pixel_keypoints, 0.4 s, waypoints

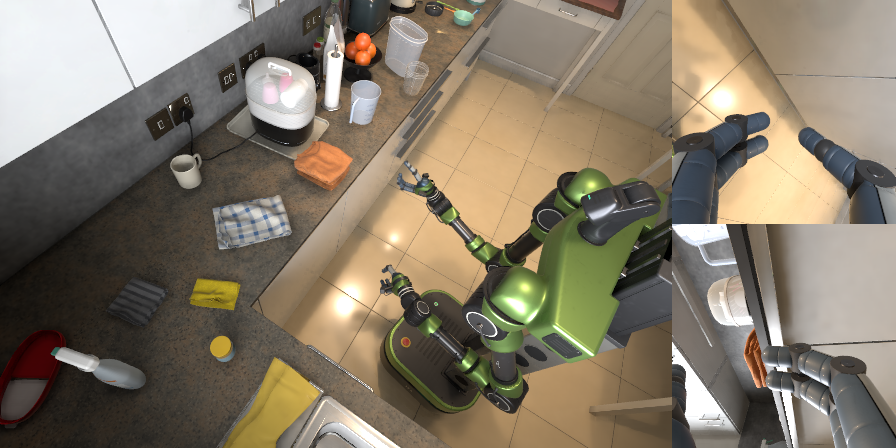R 258 -195 1409, -93 -36 3, -17 51 84, 68, tips 0 -93 135, 12 -8 133, -12 -8 133. L 200 214 1373, -35 -13 93, -9 -98 -17, 25, tips 0 22 146, 12 -21 147, -12 -21 146. Base. Camera 1903, 9 -54 -84

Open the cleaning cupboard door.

R563431512540405518535426517t500500500i500500500m500500500 L563590501547567500548587502t500499500i500499500m500499500 B500500500
